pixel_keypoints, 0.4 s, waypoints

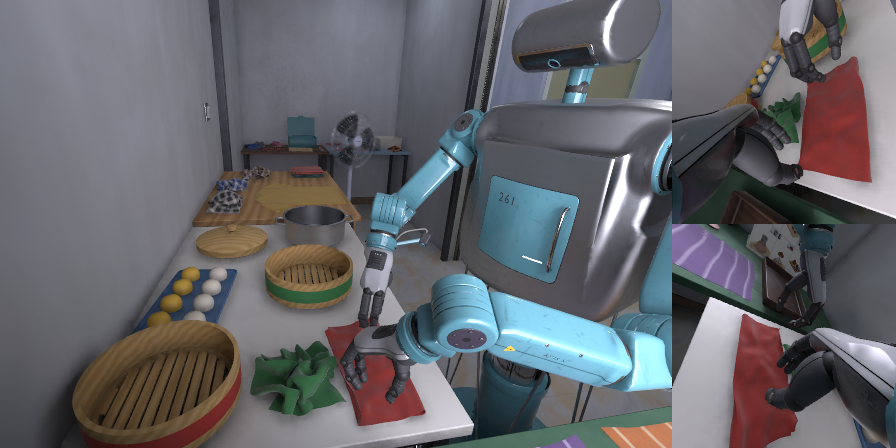R 79 189 668, -3 93 36, -38 32 -87, 36, tips 15 21 124, 22 72 126, 4 72 125. L 63 255 515, -4 93 36, 81 24 -54, 36, tips 15 -21 125, 21 -72 126, 4 -73 126. Base. Camera 1274, 3 -93 -36

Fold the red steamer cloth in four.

R570603377560670395565707369t500500500i500500500m499501499 L541655509544765498527728521t500501500i500500500m500500500 B500500500
